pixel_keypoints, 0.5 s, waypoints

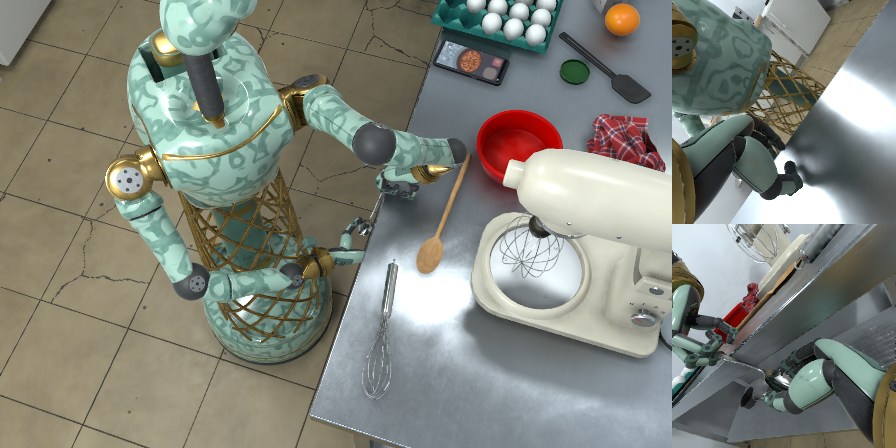R 67 4 1598, 39 -81 44, 89 45 3, 21, tips 13 20 104, 18 55 106, 4 51 105. L 124 -59 1556, -3 62 79, 95 25 -16, 11, tips 15 -23 90, 14 -56 92, 5 -37 62. Camera 2273, -3 -44 -90

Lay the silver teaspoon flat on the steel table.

R509571500522496500537507500t500502500i500498500m500495500 L563398500564458500552454500t499501500i499501500m500501500
